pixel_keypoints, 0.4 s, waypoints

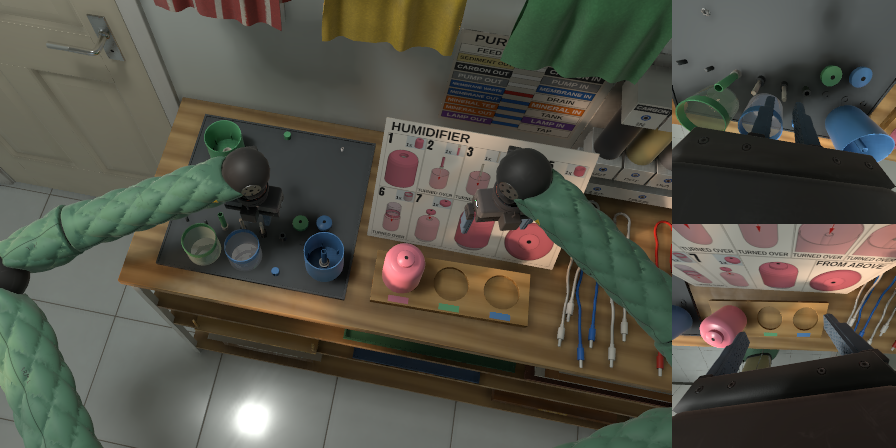R 306 1 1215, 0 39 92, 100 -7 3, 104. L -165 -13 1342, 0 40 92, 98 17 -7, 27. Base. Camera 1330, 0 -39 -92

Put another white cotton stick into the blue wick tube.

R671460500624503500687496500 L418461519434500518414495518 B500500500
